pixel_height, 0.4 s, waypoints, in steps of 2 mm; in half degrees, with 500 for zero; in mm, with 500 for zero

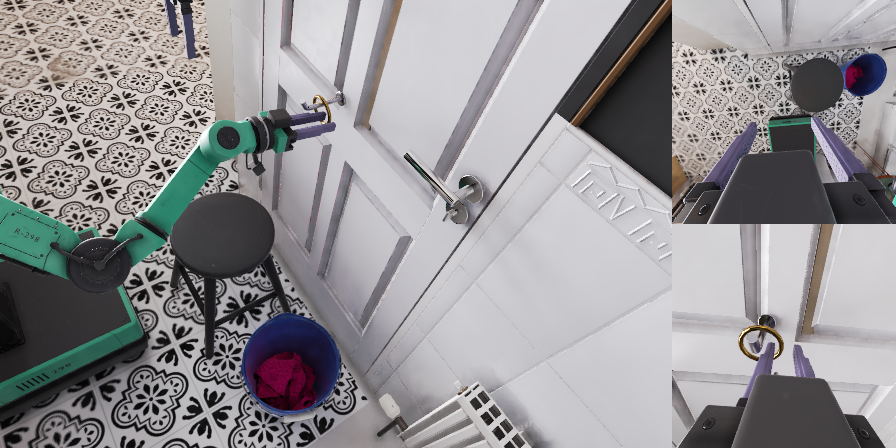R 66 574 687, 82 14 55, 56 0 -83, 26. L -251 534 845, 0 100 0, 56 0 -83, 80. Camera 1457, 12 80 59, 99 -15 0

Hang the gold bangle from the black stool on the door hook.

R314123443500500500503 L181040462500500500500
